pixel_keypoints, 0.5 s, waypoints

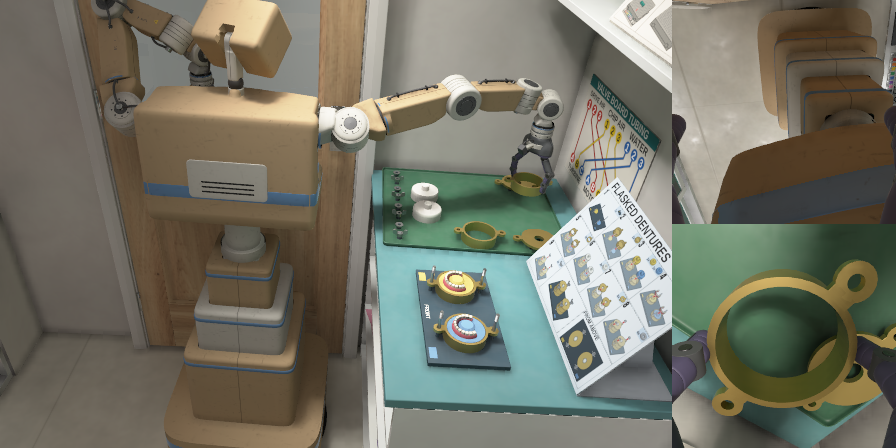R 559 -126 1643, -4 82 58, -58 -49 65, 85, tips 0 -52 146, 0 49 147. L -369 -259 1611, -4 82 57, 100 8 -3, 126, tips 0 75 146, 0 -74 147. Base. Camera 895, 4 -82 -57

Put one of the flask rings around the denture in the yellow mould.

R701377499703442502679421496t500523498i500467495 L368304501397366501346361501 B498503500
